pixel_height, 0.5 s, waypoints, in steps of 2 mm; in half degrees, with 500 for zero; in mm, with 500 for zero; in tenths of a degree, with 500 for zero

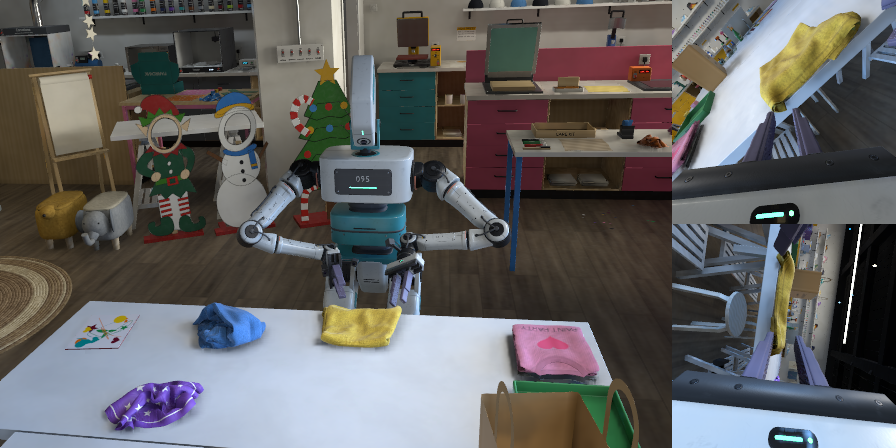R -20 928 1843, 16 6 -98, -1 -100 -6, 36. L 160 947 1786, -24 39 -89, -76 49 42, 30. Base. Camera 1725, -1 35 94, 100 4 0

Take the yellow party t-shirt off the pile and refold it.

R341288398 L402305384531462544499 B500500500
